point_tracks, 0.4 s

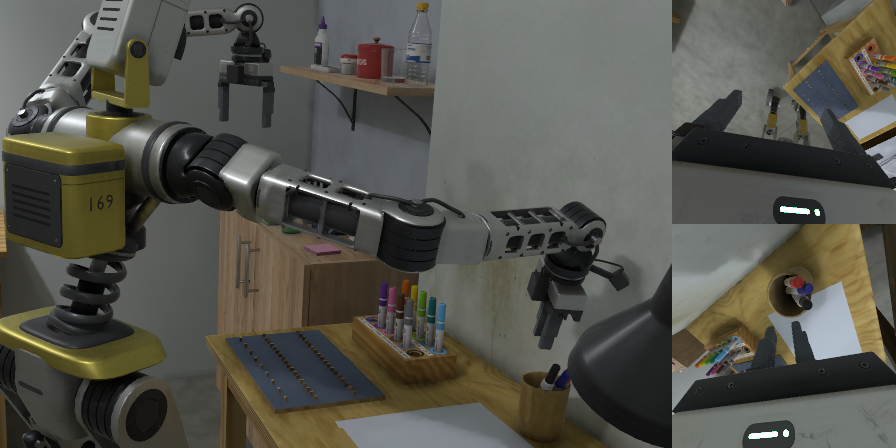R 338 182 1341, -13 85 51, 4 52 -85, 22. L -195 -225 1759, -6 97 23, 81 18 -55, 110. Base. Camera 1400, 6 -97 -23
0: (562.3, 274.1, 1.280)
1: (539.2, 326.4, 1.359)
2: (546.0, 342.9, 1.323)
10: (245.6, 60.6, 1.731)
11: (267.2, 121.1, 1.723)
12: (221.5, 114.5, 1.795)
base: (0.000, 0.000, 0.000)

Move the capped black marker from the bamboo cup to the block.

0: (585.1, 294.7, 1.248)
1: (559.6, 344.9, 1.331)
2: (565.6, 362.9, 1.295)
10: (245.7, 60.7, 1.732)
11: (267.2, 121.2, 1.723)
12: (221.5, 114.6, 1.795)
